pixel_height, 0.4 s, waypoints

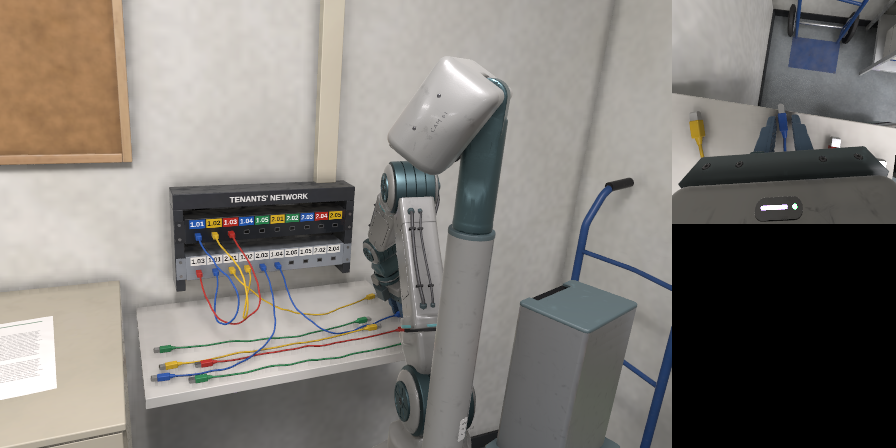R 209 644 1299, 34 91 25, 59 0 -81, 22. Base. Camera 660, 2 30 96, 100 -5 0

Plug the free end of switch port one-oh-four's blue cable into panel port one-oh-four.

R399311013500500500483 B500500500
